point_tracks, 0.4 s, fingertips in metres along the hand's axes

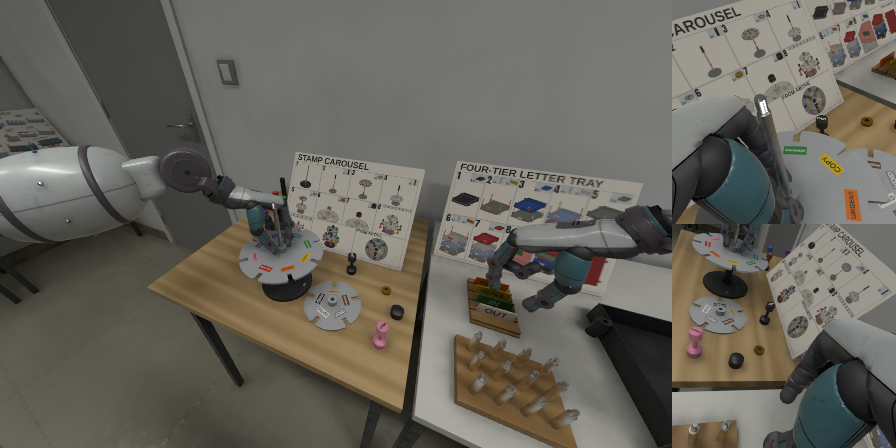R 322 121 406, -12 86 49, -61 -46 65, 20, tips 21 30 153, 22 86 155, 9 55 92. L -140 49 565, 26 91 32, -70 41 -59, 7, tips 23 -38 153, 24 -75 155, 8 -56 78. Base. Head 22 35. Camera 499, 0 -82 -57
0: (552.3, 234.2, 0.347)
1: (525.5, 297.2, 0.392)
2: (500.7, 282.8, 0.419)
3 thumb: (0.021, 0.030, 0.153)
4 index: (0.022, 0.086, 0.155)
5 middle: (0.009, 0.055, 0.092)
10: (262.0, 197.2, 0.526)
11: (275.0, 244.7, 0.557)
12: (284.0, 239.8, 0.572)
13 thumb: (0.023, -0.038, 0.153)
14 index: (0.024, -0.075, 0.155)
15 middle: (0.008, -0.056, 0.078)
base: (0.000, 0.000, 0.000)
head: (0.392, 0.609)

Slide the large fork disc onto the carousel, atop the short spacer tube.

0: (552.5, 234.1, 0.346)
1: (525.9, 297.2, 0.392)
2: (500.7, 282.6, 0.418)
10: (263.2, 203.0, 0.535)
11: (277.1, 248.8, 0.568)
12: (283.7, 245.1, 0.580)
13 thumb: (0.024, -0.043, 0.152)
14 index: (0.024, -0.071, 0.154)
